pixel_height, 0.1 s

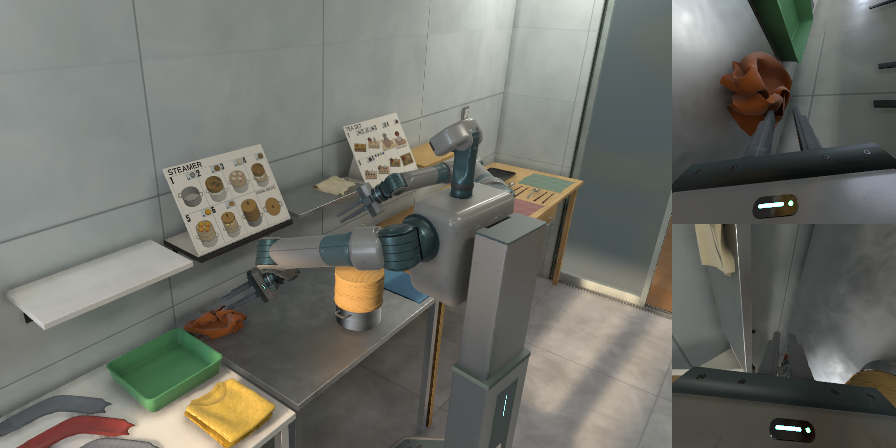R 35 814 1917, -77 61 18, 52 77 -38, 15. L -390 1061 1668, -87 45 -20, -44 -89 -10, 34. Base. Camera 1126, 1 40 92, 100 -1 0

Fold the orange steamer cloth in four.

R341216311 L226302063 B500500500
